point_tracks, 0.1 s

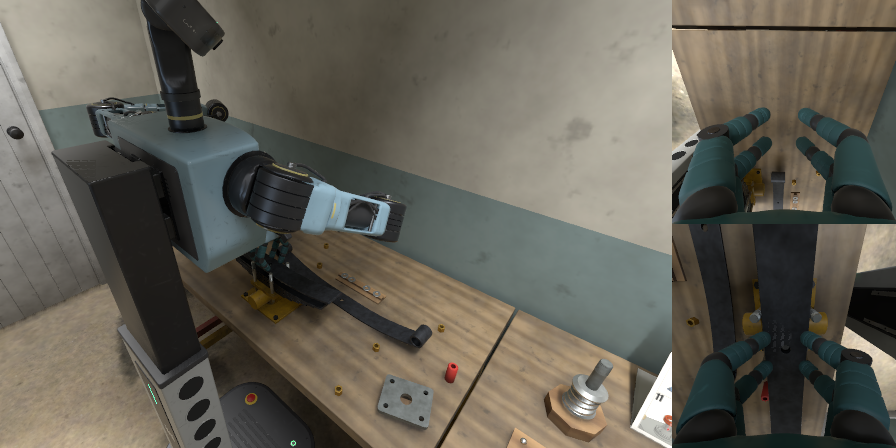R -184 101 960, -2 85 52, -66 38 -65, 30, tips 19 -21 131, 19 25 132, -19 25 131, -19 -21 131. L -398 -184 1244, -2 85 52, 66 -38 65, 28, tips 18 22 131, 19 -22 131, -19 -22 131, -19 22 131. Base. Camera 740, 2 -85 -52
0: (265.6, 222.4, 0.897)
1: (276.1, 254.9, 0.976)
2: (262.2, 263.0, 0.944)
3: (0.019, -0.021, 0.131)
4: (0.019, 0.025, 0.132)
5: (-0.019, 0.025, 0.131)
6: (-0.019, -0.021, 0.131)
10: (220.4, 140.1, 1.181)
11: (231.2, 170.5, 1.260)
12: (219.7, 174.4, 1.229)
13: (0.018, 0.022, 0.131)
14: (0.019, -0.022, 0.131)
15: (-0.019, -0.022, 0.131)
16: (-0.019, 0.022, 0.131)
base: (0.000, 0.000, 0.000)

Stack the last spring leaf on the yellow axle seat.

0: (265.9, 223.9, 0.899)
1: (274.5, 257.4, 0.973)
2: (264.6, 263.1, 0.950)
3: (0.019, 0.007, 0.117)
4: (0.019, -0.018, 0.107)
5: (-0.019, -0.017, 0.108)
6: (-0.019, 0.020, 0.106)
10: (220.3, 140.1, 1.181)
11: (231.1, 170.5, 1.260)
12: (219.6, 174.4, 1.229)
16: (-0.019, 0.023, 0.131)
